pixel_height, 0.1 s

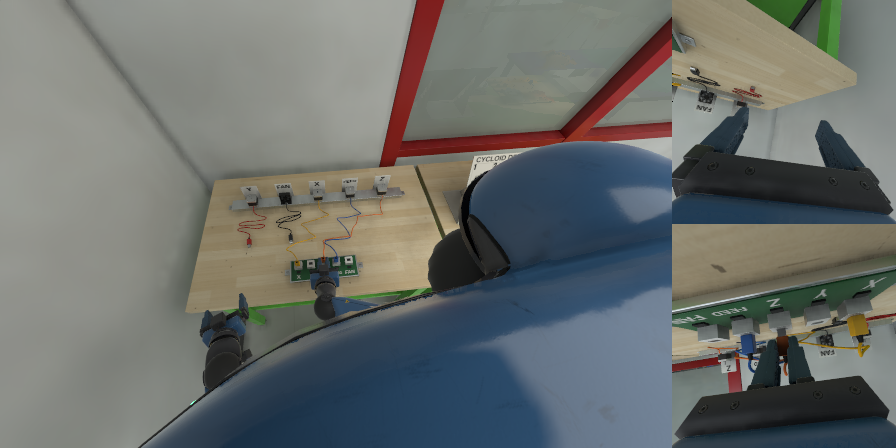R -47 801 312, -9 55 83, -99 0 -11, 16. L -339 724 134, -40 58 72, -88 0 -48, 94. Base. Camera 867, 0 86 51, 100 0 0

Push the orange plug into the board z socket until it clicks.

R323262056499500499484 L225306143 B500500500
